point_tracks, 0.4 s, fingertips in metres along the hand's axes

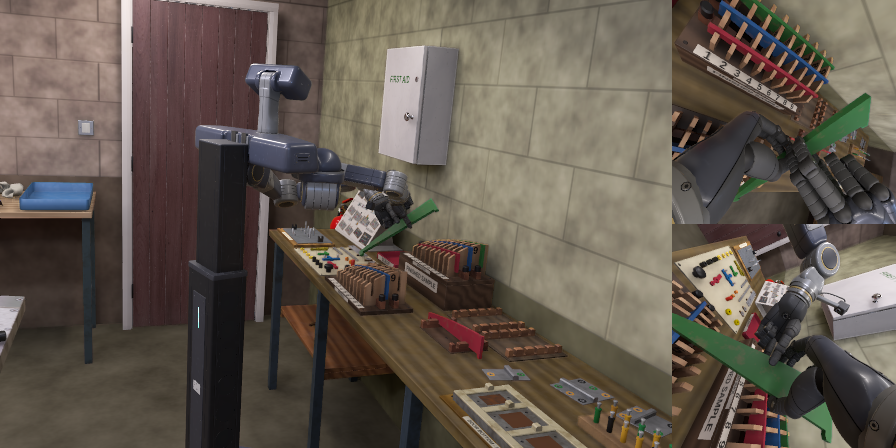R 241 -13 2113, 45 74 49, -22 -44 87, 54, tips 15 11 124, 24 79 125, 6 81 125, -10 43 56, -22 42 51. L 220 -3 2137, 21 43 -88, -53 -70 -47, 4, tips 15 -36 124, 24 -56 126, 6 -55 125, -9 -41 57, -22 -41 52. Base. Camera 710, 7 -97 -22
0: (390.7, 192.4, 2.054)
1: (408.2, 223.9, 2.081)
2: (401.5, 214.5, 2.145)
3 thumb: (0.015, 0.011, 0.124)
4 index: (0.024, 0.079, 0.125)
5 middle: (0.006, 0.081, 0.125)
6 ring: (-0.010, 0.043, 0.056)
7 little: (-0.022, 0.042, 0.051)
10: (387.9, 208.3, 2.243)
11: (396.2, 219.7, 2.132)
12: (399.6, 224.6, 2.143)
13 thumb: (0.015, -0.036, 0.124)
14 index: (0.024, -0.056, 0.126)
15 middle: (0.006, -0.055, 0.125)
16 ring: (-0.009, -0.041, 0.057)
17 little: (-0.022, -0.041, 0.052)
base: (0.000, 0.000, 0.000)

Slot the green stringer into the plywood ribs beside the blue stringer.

0: (390.7, 192.4, 2.053)
1: (408.7, 224.5, 2.076)
2: (400.9, 213.8, 2.149)
3 thumb: (0.015, 0.007, 0.124)
4 index: (0.024, 0.086, 0.125)
5 middle: (0.006, 0.086, 0.125)
6 ring: (-0.010, 0.042, 0.060)
7 little: (-0.021, 0.040, 0.054)
10: (388.0, 208.2, 2.243)
11: (396.5, 220.1, 2.133)
12: (399.3, 224.1, 2.142)
13 thumb: (0.017, -0.052, 0.119)
14 index: (0.022, -0.048, 0.122)
15 middle: (0.006, -0.048, 0.122)
16 ring: (-0.010, -0.042, 0.056)
17 little: (-0.021, -0.042, 0.051)
